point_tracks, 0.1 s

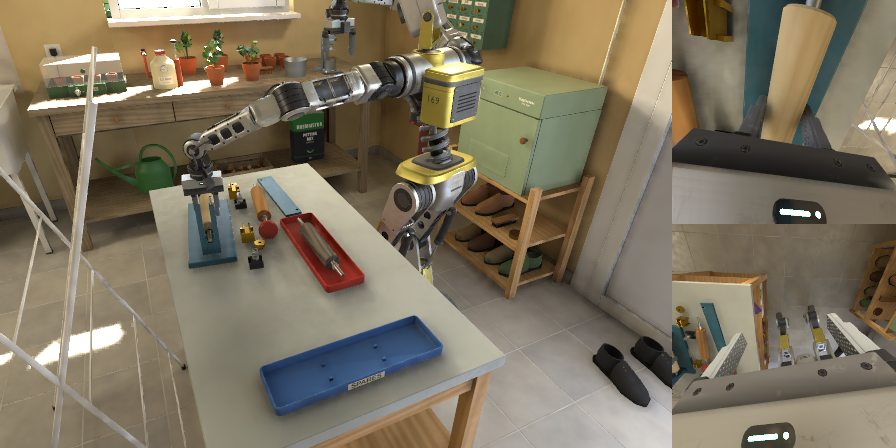R 12 -639 1679, 0 86 51, 76 -33 55, 110. L -382 -34 1334, 0 86 51, -96 14 -24, 44. Base. Camera 720, 0 -86 -51
0: (338.3, 17.9, 1.617)
1: (324.7, 54.9, 1.643)
2: (351.0, 50.8, 1.715)
10: (200.7, 174.8, 1.273)
11: (195.8, 213.0, 1.326)
12: (217.9, 210.1, 1.342)
base: (0.000, 0.000, 0.000)

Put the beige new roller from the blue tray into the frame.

0: (338.5, 17.8, 1.617)
1: (324.9, 54.8, 1.643)
2: (351.2, 50.8, 1.715)
10: (201.2, 176.2, 1.276)
11: (198.0, 214.0, 1.331)
12: (216.6, 211.6, 1.344)
